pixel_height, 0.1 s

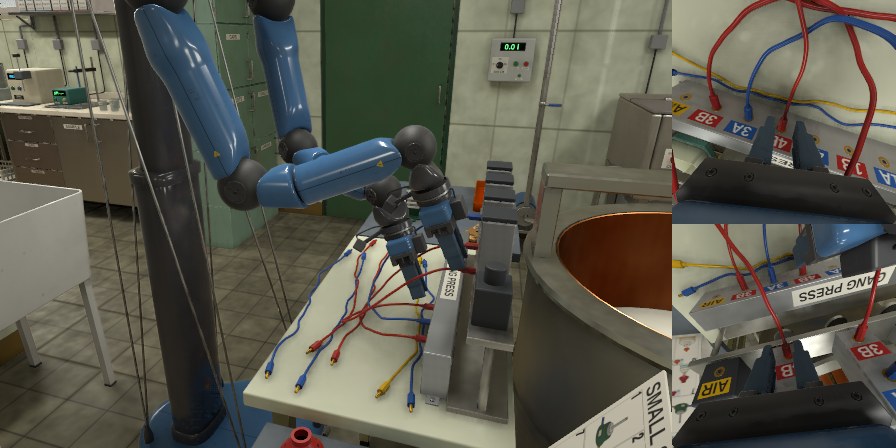R 225 384 795, 40 91 -5, 31 -9 95, 27. L 176 506 891, 34 90 -27, 28 17 94, 27. Base. Camera 584, 0 37 93, 100 0 0

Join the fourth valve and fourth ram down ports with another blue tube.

R442252210502509499500 L408270118501490500500 B500500500
